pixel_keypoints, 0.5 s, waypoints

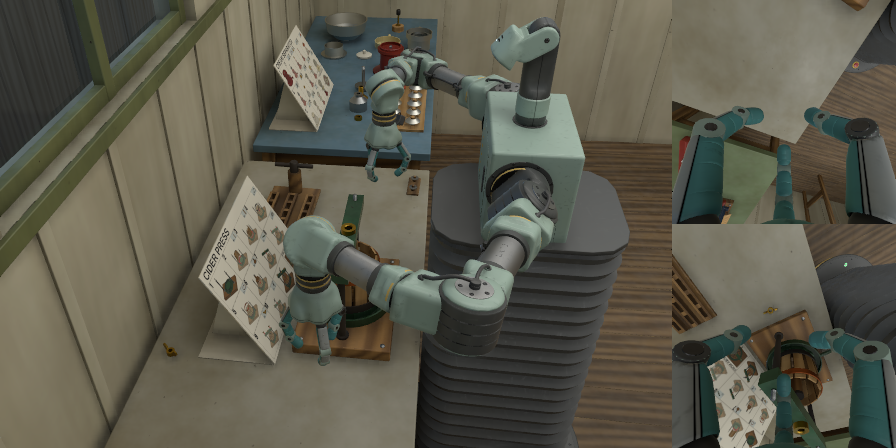R 122 -137 1721, 2 81 59, 45 52 -73, 69, tips 0 -50 147, 34 20 142, -33 19 140. L -34 218 1183, 3 80 59, 69 -44 57, 53, tips 0 35 147, 30 -18 146, -30 -17 147. Base. Camera 1926, -2 -80 -60

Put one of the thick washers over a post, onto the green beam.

R558366574557413566556430578t500522489i488494490m508495492 L477605501495660502465695499t500500500i500500500m500500500 B500500500
